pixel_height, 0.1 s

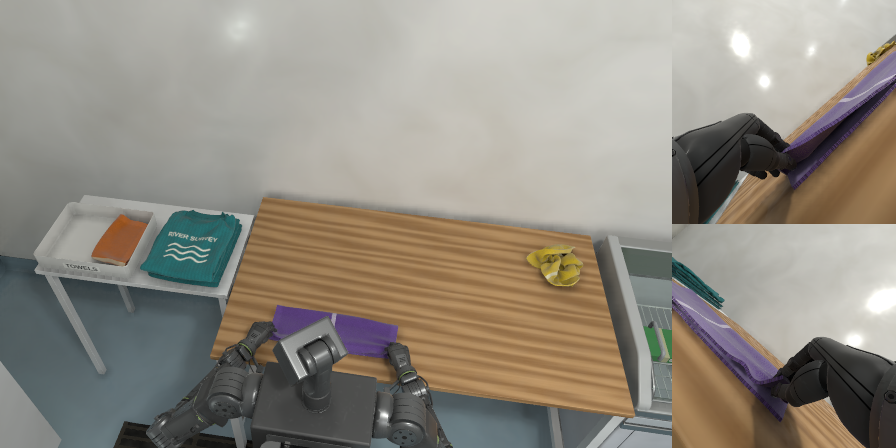R 227 1624 985, -20 72 67, -17 -70 69, 0, tips 12 31 105, 18 44 106, 3 40 106, -11 38 102, -23 40 92. L -164 1626 1052, 37 72 59, -36 69 -62, 0, tips 13 -35 106, 19 -46 107, 4 -45 108, -10 -38 102, -23 -40 92. Base. Camera 1651, 2 72 69, 100 -3 0

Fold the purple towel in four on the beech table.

R387349028t502514493i499495497m500502498r499508501l498509500 L271330027t501486493i498507497m499501497r499491501l498491501 B500500500
